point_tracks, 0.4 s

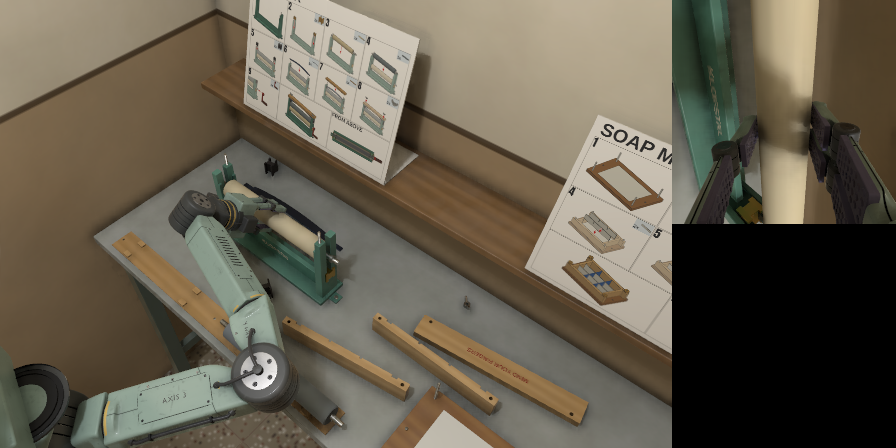R -152 -16 1297, 51 1 86, 43 -87 -24, 44. Base. Camera 1911, -2 -66 -75
0: (234.2, 214.6, 1.193)
1: (263.1, 228.2, 1.305)
2: (274.3, 203.7, 1.289)
base: (0.000, 0.000, 0.000)

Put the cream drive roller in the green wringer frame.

0: (236.3, 227.5, 1.223)
1: (265.3, 237.8, 1.333)
2: (274.5, 217.6, 1.320)
